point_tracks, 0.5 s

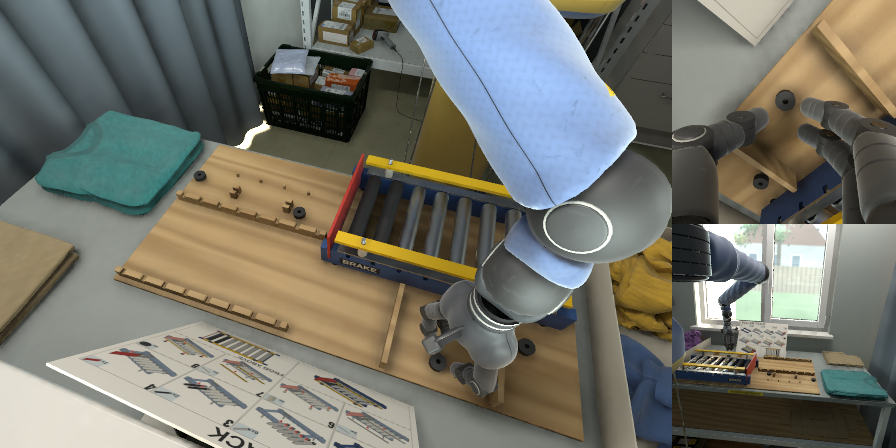R 182 204 545, -1 59 81, -36 -76 54, 31, tips 0 -27 177, 15 26 178, -15 26 178. Base. Camera 653, 0 -59 -81
0: (474.4, 324.9, 0.448)
1: (457.8, 366.5, 0.531)
2: (440.4, 335.9, 0.559)
3: (0.000, -0.027, 0.177)
4: (0.015, 0.026, 0.178)
5: (-0.015, 0.026, 0.178)
base: (0.000, 0.000, 0.000)

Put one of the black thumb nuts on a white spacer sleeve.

0: (467.3, 331.6, 0.469)
1: (452.5, 370.7, 0.552)
2: (435.8, 340.7, 0.580)
